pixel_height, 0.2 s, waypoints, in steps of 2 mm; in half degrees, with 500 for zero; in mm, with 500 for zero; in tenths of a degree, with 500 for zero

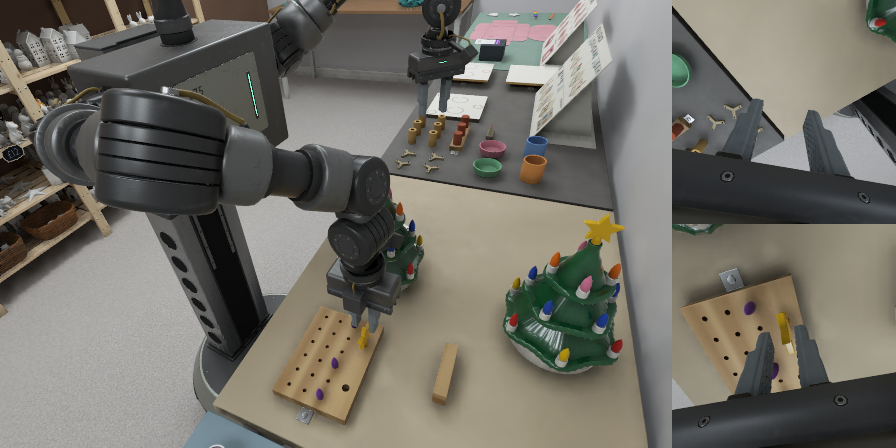R 7 560 412, -1 100 1, 89 1 -46, 21. L 191 361 835, 0 100 0, -95 0 -30, 40. Base. Camera 1460, -5 63 77, 100 8 0

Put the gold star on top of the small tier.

R363332436499494499500 L432107549 B500500500
